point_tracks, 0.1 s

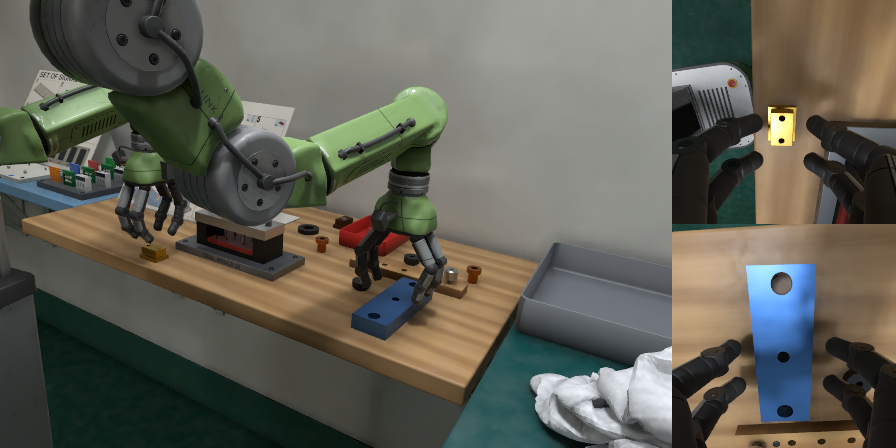R 95 93 805, -7 95 32, -84 -23 50, 70, tips 19 -43 146, 18 43 147, -18 43 147, -18 -43 147. L -336 10 949, -7 95 32, 50 -24 83, 35, tips 18 26 147, 18 -26 147, -18 -26 147, -18 26 146. Base. Camera 388, 7 -95 -32
0: (404.3, 209.3, 0.767)
1: (422.3, 291.1, 0.783)
2: (370.7, 274.7, 0.827)
3: (0.019, -0.043, 0.146)
4: (0.018, 0.043, 0.147)
5: (-0.018, 0.043, 0.147)
6: (-0.018, -0.043, 0.147)
10: (149.5, 164.6, 0.911)
11: (164.2, 224.9, 0.972)
12: (140.3, 232.5, 0.926)
13: (0.018, 0.026, 0.147)
14: (0.018, -0.026, 0.147)
15: (-0.018, -0.026, 0.147)
16: (-0.018, 0.026, 0.146)
base: (0.000, 0.000, 0.000)

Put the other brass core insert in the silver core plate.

0: (404.3, 209.8, 0.767)
1: (422.1, 291.5, 0.783)
2: (370.8, 275.1, 0.828)
6: (-0.018, -0.043, 0.146)
10: (149.7, 175.6, 0.915)
11: (164.4, 235.0, 0.976)
12: (140.6, 243.1, 0.930)
13: (0.018, 0.026, 0.146)
14: (0.018, -0.026, 0.146)
